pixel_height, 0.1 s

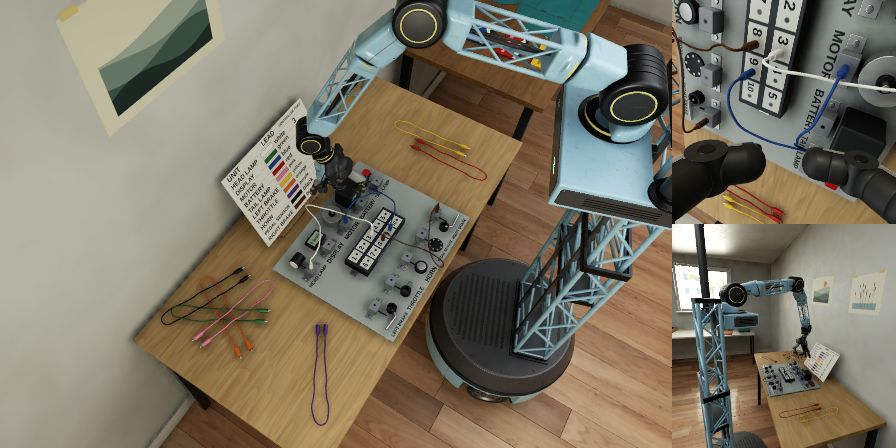R 53 1429 1012, 43 90 0, -84 40 37, 24, tips 0 -24 158, 30 124 157, 0 22 160, -30 125 157. Base. Camera 1657, 0 85 53, 100 0 0

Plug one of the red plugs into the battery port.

R356178249484521498501t500499500i500500500m500500500r500500500 B500500500
